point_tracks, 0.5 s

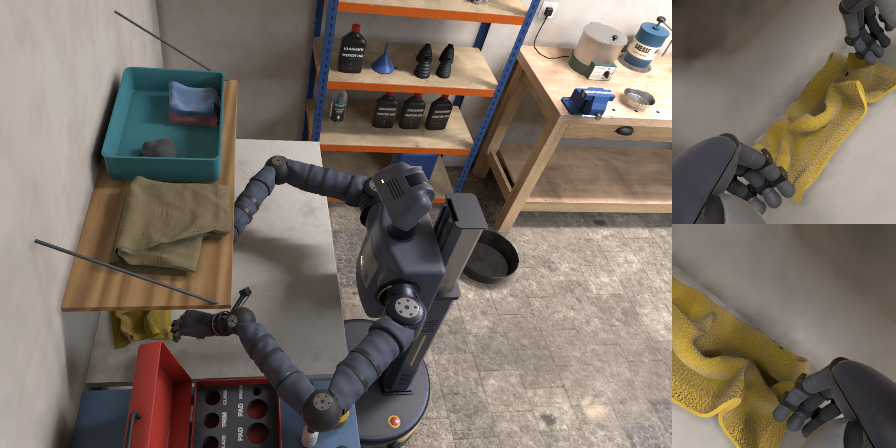R -488 152 1635, -37 65 67, -93 -18 -33, 33, tips 15 23 124, 21 71 125, 4 71 125, -12 72 122, -28 73 109. L -407 305 1499, -39 57 72, 89 43 14, 33, tips 15 -23 124, 21 -71 125, 4 -70 125, -12 -71 122, -28 -73 109. Base. Camera 2204, 13 -67 -73
0: (182.6, 248.5, 1.555)
1: (184.4, 273.9, 1.644)
2: (166.8, 271.3, 1.626)
3: (0.015, 0.023, 0.124)
4: (0.021, 0.071, 0.125)
5: (0.004, 0.071, 0.125)
6: (-0.012, 0.072, 0.122)
7: (-0.028, 0.073, 0.109)
10: (198.9, 312.1, 1.413)
11: (198.8, 335.1, 1.503)
12: (181.3, 327.7, 1.495)
13: (0.015, -0.023, 0.124)
14: (0.021, -0.071, 0.125)
15: (0.004, -0.070, 0.125)
16: (-0.012, -0.071, 0.122)
17: (-0.028, -0.073, 0.109)
base: (0.000, 0.000, 0.000)

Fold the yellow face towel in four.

0: (176.8, 250.2, 1.554)
1: (180.4, 275.4, 1.644)
2: (162.8, 272.9, 1.629)
4: (0.021, 0.070, 0.125)
10: (198.8, 312.1, 1.413)
11: (198.6, 335.1, 1.503)
12: (181.4, 327.8, 1.496)
13: (0.015, -0.024, 0.124)
16: (-0.012, -0.070, 0.121)
17: (-0.028, -0.072, 0.110)
